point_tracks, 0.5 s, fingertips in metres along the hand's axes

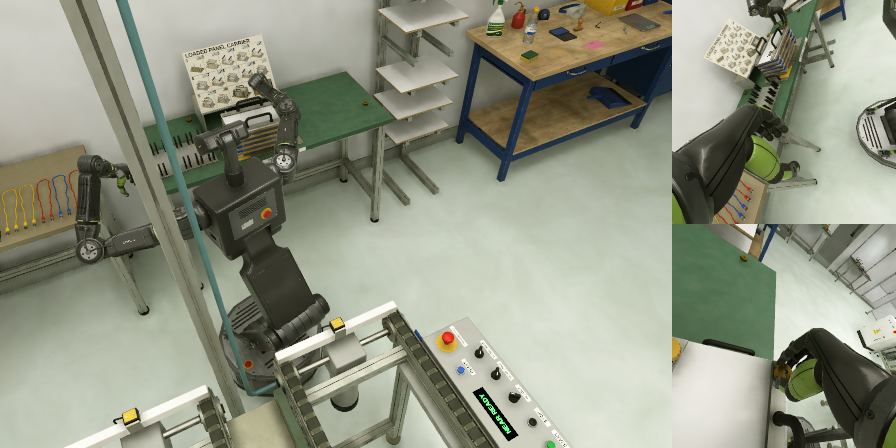R -260 -543 2463, 2 68 73, 100 -8 5, 17, tips 15 30 124, 20 60 125, 1 64 127, -13 53 121, -27 55 109. L -775 -135 1895, 1 68 73, -39 67 -62, 50, tips 15 -15 124, 21 -79 125, 4 -79 125, -13 -80 121, -28 -81 110. Base. Camera 2442, -1 -68 -73
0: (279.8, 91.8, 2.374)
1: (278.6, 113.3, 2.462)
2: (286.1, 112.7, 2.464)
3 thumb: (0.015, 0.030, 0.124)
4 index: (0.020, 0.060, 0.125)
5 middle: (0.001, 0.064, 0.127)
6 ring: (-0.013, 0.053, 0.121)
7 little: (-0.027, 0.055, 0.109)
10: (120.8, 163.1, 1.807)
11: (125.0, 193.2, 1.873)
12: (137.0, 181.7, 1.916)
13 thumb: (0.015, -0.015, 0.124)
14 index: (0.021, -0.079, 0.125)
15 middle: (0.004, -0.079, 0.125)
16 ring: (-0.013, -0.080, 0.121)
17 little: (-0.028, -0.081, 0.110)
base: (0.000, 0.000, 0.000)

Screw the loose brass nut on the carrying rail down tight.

0: (279.8, 92.1, 2.375)
1: (279.8, 113.2, 2.464)
2: (284.3, 113.4, 2.462)
3 thumb: (0.021, 0.071, 0.103)
4 index: (0.020, 0.034, 0.113)
5 middle: (0.005, 0.041, 0.116)
7 little: (-0.027, 0.056, 0.109)
10: (120.7, 163.2, 1.807)
11: (124.9, 193.3, 1.873)
12: (136.9, 181.7, 1.916)
13 thumb: (0.015, -0.014, 0.124)
16 ring: (-0.012, -0.080, 0.121)
